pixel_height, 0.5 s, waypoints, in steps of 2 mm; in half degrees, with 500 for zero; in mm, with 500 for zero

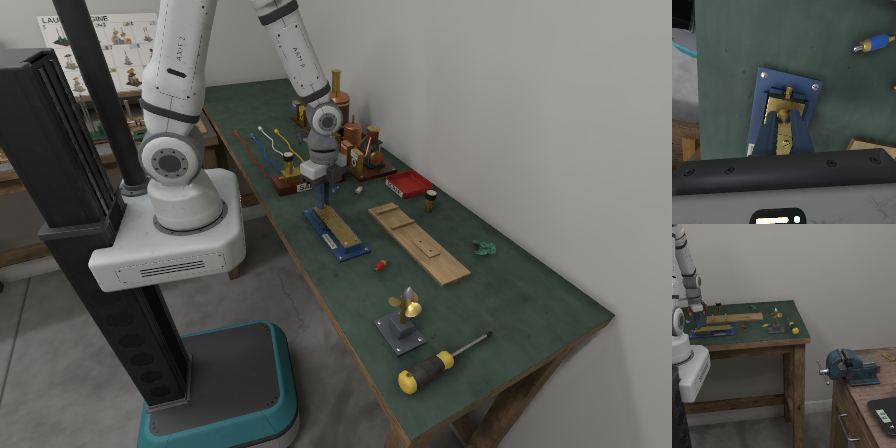R -18 496 735, 0 100 0, 70 0 71, 14. Camera 1426, 2 61 79, 100 -3 0

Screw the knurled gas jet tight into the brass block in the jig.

R323201465500635500486
